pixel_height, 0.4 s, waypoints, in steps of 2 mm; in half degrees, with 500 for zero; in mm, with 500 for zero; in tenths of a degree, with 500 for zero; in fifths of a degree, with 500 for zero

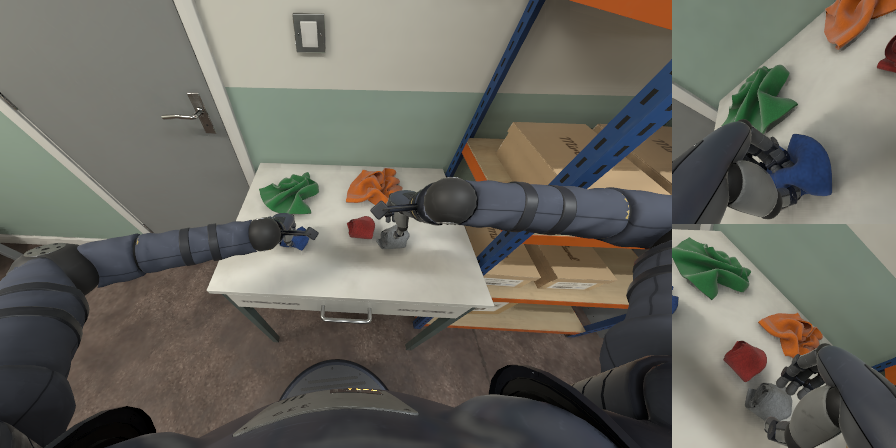R 145 445 342, 0 100 0, -14 0 99, 35, tips 15 22 124, 21 72 125, 4 71 125, -13 72 122, -27 74 109. L -142 582 398, 0 100 7, 0 7 -100, 14, tips 15 -31 125, 21 -60 126, 4 -60 126, -12 -59 121, -28 -55 110. Base. Head -5 52. Camera 1408, 0 79 62, 100 0 0

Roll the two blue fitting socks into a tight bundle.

R393225481500500500501t500500500i500501500m500501500r500500500l500499500 L290240411496500500486t503473489i499515494m500509496r500507500l501501499 B500500500 E500500
